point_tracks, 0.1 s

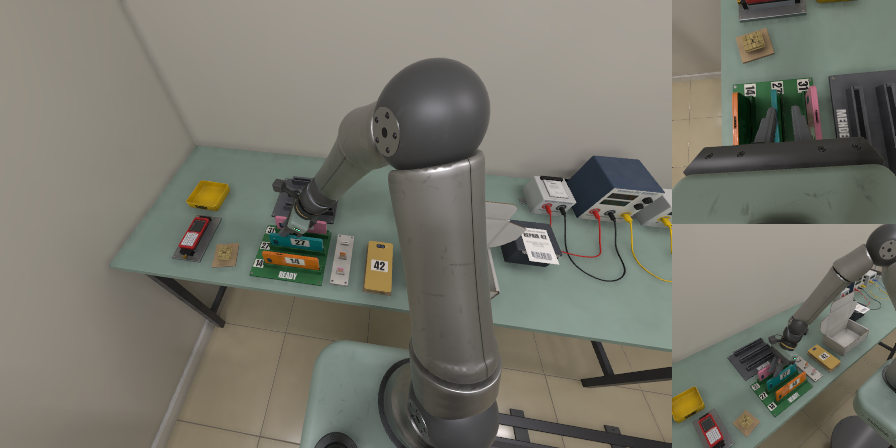R -146 13 747, -56 42 72, 15 -80 58, 22. Camera 710, 0 -59 -81
0: (303.9, 208.3, 0.661)
1: (281.9, 233.4, 0.735)
2: (285.8, 221.6, 0.759)

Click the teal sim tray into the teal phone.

0: (303.7, 206.4, 0.653)
1: (282.1, 232.1, 0.728)
2: (286.0, 220.2, 0.752)
